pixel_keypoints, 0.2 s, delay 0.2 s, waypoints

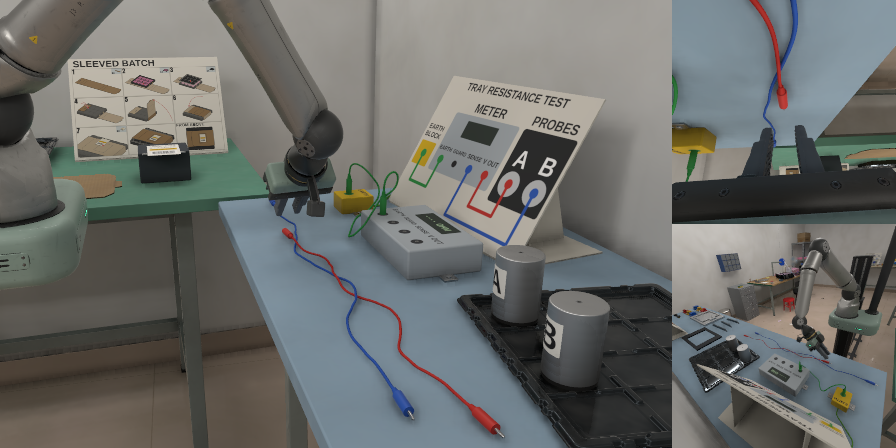R -87 -31 1144, -27 48 84, -92 13 -37, 24. Camera 1192, 0 -95 -32

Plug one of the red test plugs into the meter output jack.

R466426501463476501440480501
